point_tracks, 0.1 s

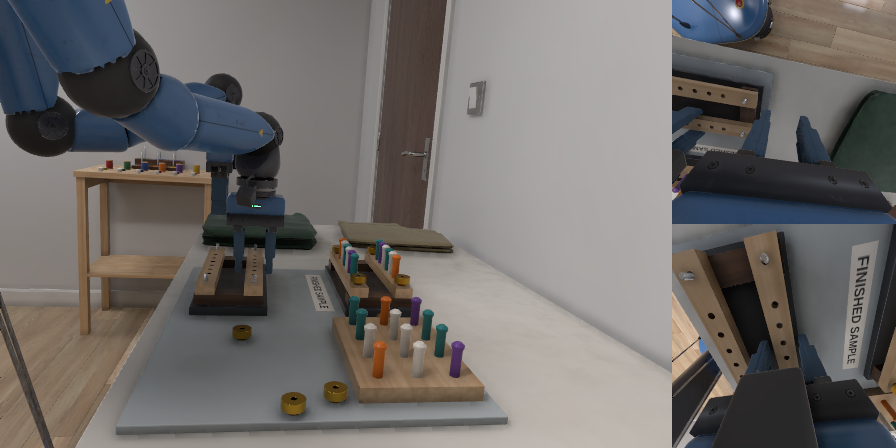R -143 71 846, -7 98 18, 99 4 16, 41. L -236 -35 988, -7 98 18, -16 -19 97, 38. Base. Camera 1067, 7 -98 -18
0: (255.8, 195.6, 0.825)
1: (235.2, 263.6, 0.841)
2: (270.5, 264.5, 0.851)
10: (220.3, 146.0, 0.966)
11: (219.6, 203.6, 1.016)
12: (217.5, 208.0, 0.960)
base: (0.000, 0.000, 0.000)

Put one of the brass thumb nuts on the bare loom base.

0: (256.0, 192.8, 0.824)
1: (235.4, 260.9, 0.841)
2: (270.7, 261.9, 0.850)
